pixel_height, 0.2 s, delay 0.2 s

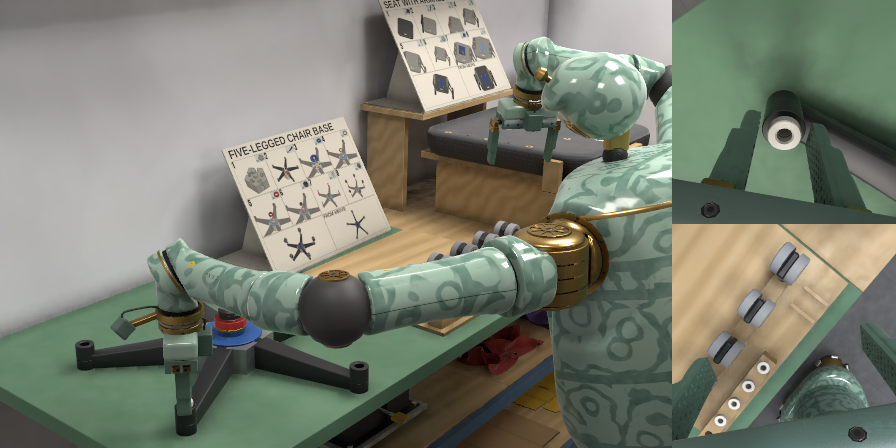R 376 484 1852, -5 97 22, 98 0 19, 110. L -225 703 1245, 0 100 1, -13 -1 99, 36. Base. Camera 758, 0 32 95, 100 0 0

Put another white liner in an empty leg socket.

R519155274 L190377086500500500500 B500500500
